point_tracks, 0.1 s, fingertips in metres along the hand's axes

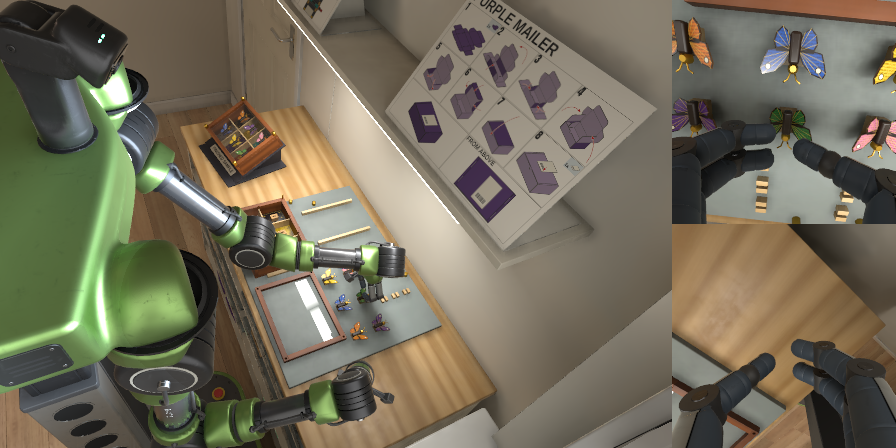R 34 422 1071, -11 65 75, -33 69 -64, 14, tips 0 -16 146, 12 15 147, -12 15 147. L 87 200 1333, -9 68 72, -43 -68 59, 13, tips 0 16 129, 12 -15 130, -12 -15 130. Base. Camera 1982, 11 -65 -75
0: (356.4, 380.9, 0.981)
1: (351.3, 393.7, 1.082)
2: (346.9, 407.2, 1.060)
3 thumb: (0.000, -0.016, 0.146)
4 index: (0.012, 0.015, 0.147)
5 middle: (-0.012, 0.015, 0.147)
10: (370.3, 265.6, 1.247)
11: (361.7, 286.2, 1.343)
12: (367.0, 294.9, 1.323)
13 thumb: (0.000, 0.016, 0.129)
14 index: (0.012, -0.015, 0.130)
15 middle: (-0.012, -0.015, 0.130)
base: (0.000, 0.000, 0.000)

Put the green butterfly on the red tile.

0: (356.3, 380.8, 0.981)
1: (351.2, 393.7, 1.082)
2: (346.8, 407.1, 1.060)
4 index: (0.012, 0.014, 0.147)
5 middle: (-0.012, 0.014, 0.147)
10: (368.6, 268.6, 1.258)
11: (360.4, 288.6, 1.355)
12: (365.7, 297.4, 1.335)
13 thumb: (0.000, 0.015, 0.129)
